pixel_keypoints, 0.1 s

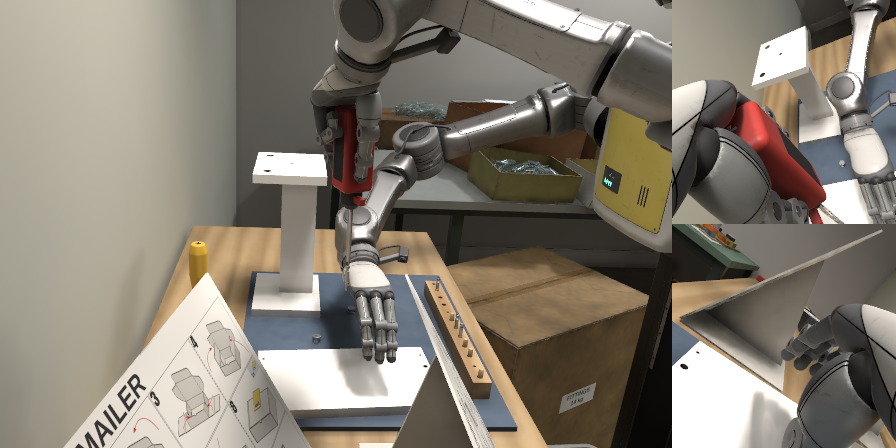R 67 200 979, 0 99 -13, 13 -13 -98, 98, tips 9 -6 132, 25 109 135, 7 108 136, -11 109 131. L 21 -76 800, 4 92 40, 42 35 -84, 35, tips 14 -25 133, 26 -76 135, 5 -76 135, -11 -47 60. Base. Camera 590, 6 -94 -35

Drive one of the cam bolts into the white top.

R539584507533693505549699501t498489497m500500500r500500500 L483327514494469522480455505t507453479i497525492m501525489r500500500 B500500500
